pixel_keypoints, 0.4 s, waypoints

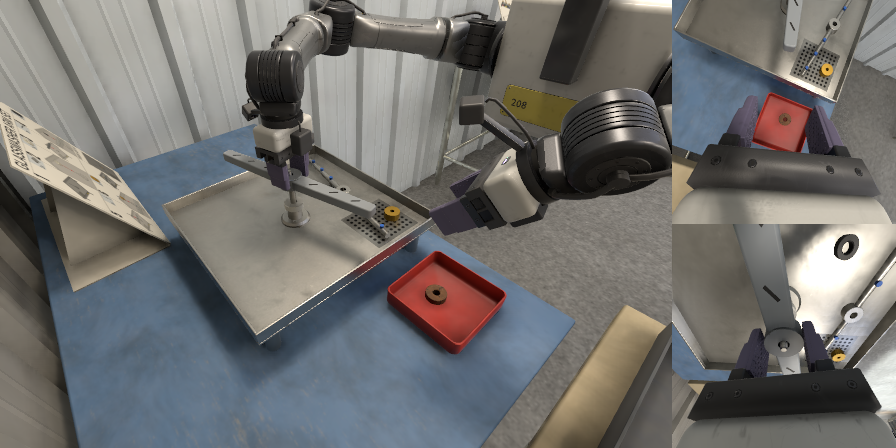R -85 -91 620, 3 77 64, 57 -54 62, 43. L 159 -24 446, -55 29 78, 58 -54 61, 60. Camera 506, -3 -76 -64

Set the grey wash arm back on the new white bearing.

R448363544448460547464441530 L711415500
